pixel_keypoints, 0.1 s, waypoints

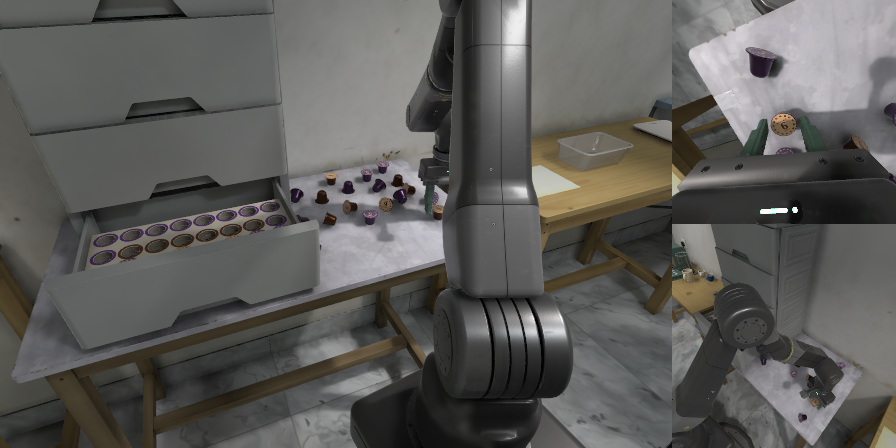R 249 -41 941, 1 82 57, -99 7 -9, 45. Base. Camera 536, -1 -82 -57

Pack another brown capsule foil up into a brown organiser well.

R609405499613472499591473500 B500500500
